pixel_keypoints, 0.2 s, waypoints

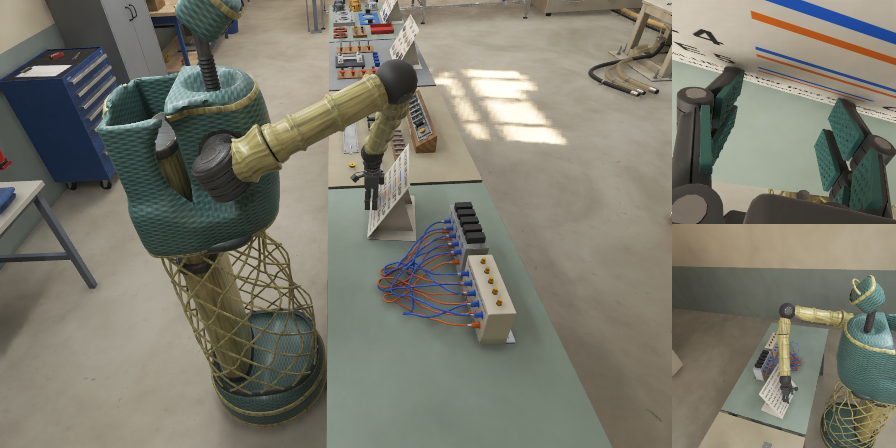R 148 -96 1743, 4 76 65, -12 65 -75, 70. Base. Camera 1141, -5 -76 -65

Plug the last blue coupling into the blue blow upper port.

R538428499538454499537474499 B500500500
